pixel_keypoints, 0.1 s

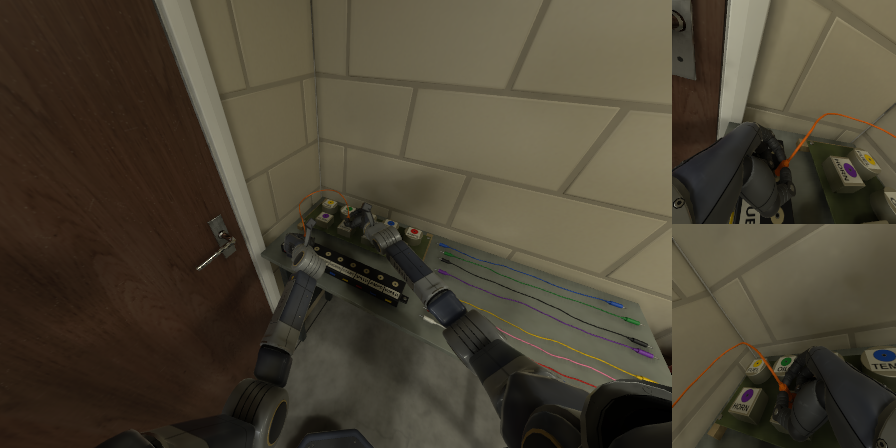R 41 -20 842, -75 6 66, 50 -60 62, 1, tips 18 34 106, 18 57 108, 7 44 65, -10 42 58, -21 41 52. L -107 48 803, 32 -11 94, 94 19 -30, 1, tips 18 -34 106, 19 -57 108, 6 -44 67, -10 -42 60, -21 -40 55. Base. Camera 625, 0 -75 -66

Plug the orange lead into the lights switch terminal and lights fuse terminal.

R537486501509492505510490497t500503499i501497499m500500501r500500500l500500500 L451529498470520500468519496t500498498i500503499m500500500r500500500l500500500 B500500500
